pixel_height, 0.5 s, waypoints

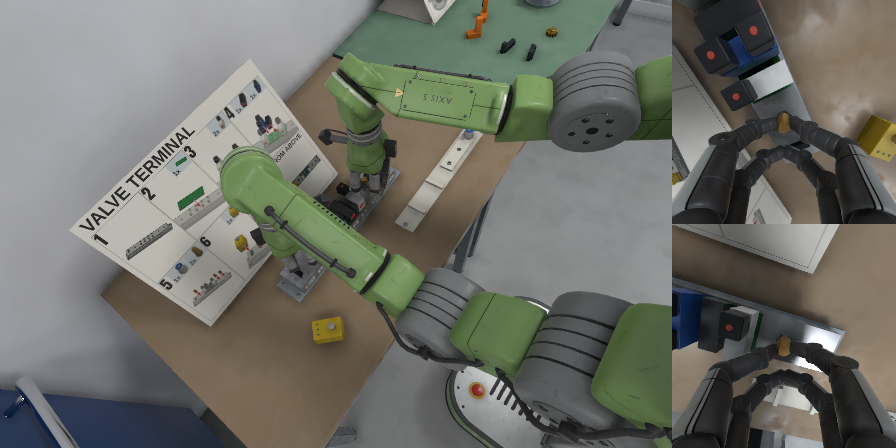R -41 644 444, 0 100 0, 32 0 95, 7, tips 16 -11 145, 18 12 145, -18 5 145, -18 -4 145. L -188 643 296, 0 100 0, 43 0 -90, 8, tips 20 11 145, 18 -12 145, -18 -4 146, -18 5 146. Base. Camera 699, -16 86 48, 98 18 0

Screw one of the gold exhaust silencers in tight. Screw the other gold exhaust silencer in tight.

R372181056500500500506t500496500i500503500m500504500r500496500 L299254055500501500506t500504500i500497500m500496500r500504500 B500500500
